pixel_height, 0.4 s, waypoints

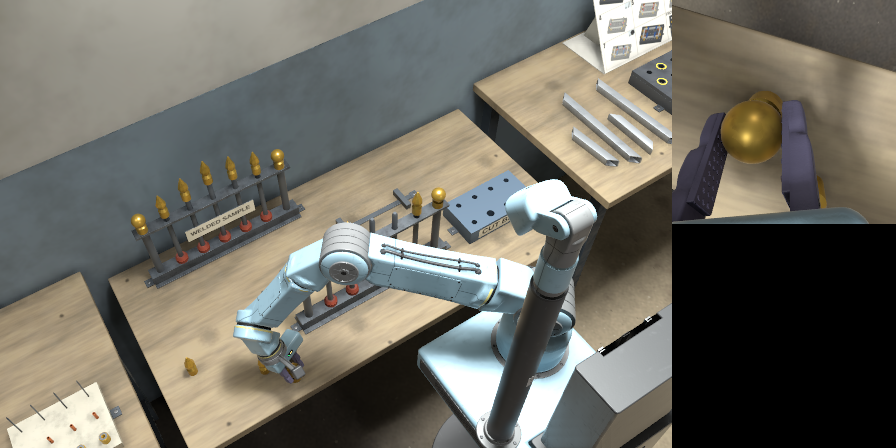R -196 1524 727, 32 93 -19, -53 0 -85, 35. Base. Camera 1562, -4 79 61, 100 6 0

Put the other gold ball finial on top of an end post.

R285365071500500500465 B500500500
